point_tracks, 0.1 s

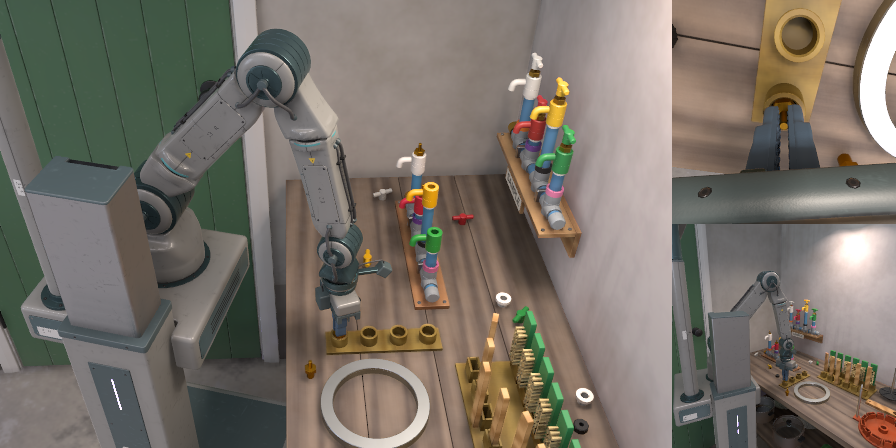R 7 207 1443, 0 76 64, 32 61 -73, 6. Base. Camera 1898, 1 -76 -64
0: (338.7, 283.9, 1.365)
1: (336.4, 321.7, 1.452)
2: (340.5, 331.0, 1.433)
base: (0.000, 0.000, 0.000)

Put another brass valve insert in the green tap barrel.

0: (338.8, 282.4, 1.364)
1: (336.9, 321.5, 1.448)
2: (340.0, 328.6, 1.434)
